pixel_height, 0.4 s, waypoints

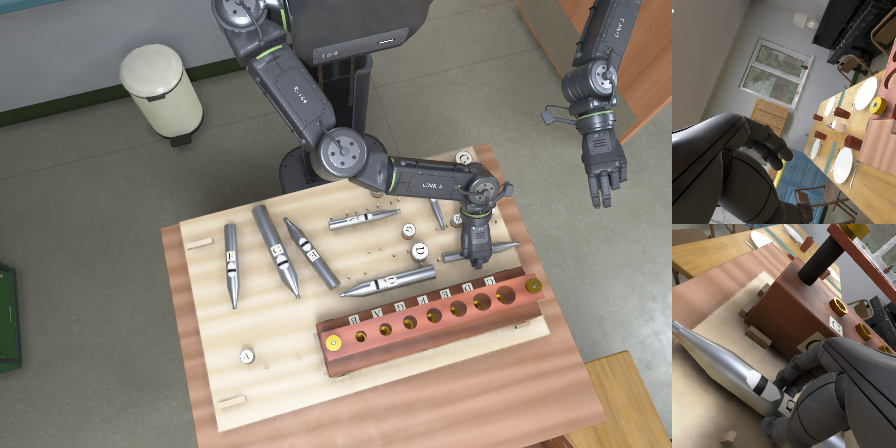R 307 1106 318, 0 100 0, 17 0 -99, 20, tips 12 22 104, 20 54 106, 5 55 105, -8 36 47, -18 35 43. L 479 860 359, 38 76 -53, 23 47 85, 41, tips 13 -13 104, 20 -66 105, 5 -66 105, -8 -34 55, -18 -32 50. Base. Camera 1133, -1 94 33, 100 1 0

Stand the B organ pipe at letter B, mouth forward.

R473251027500500500485t502519494i499490497m499492497r500500500l501499501 L561177208545457557501t500501500r500500500l500500500 B500500500
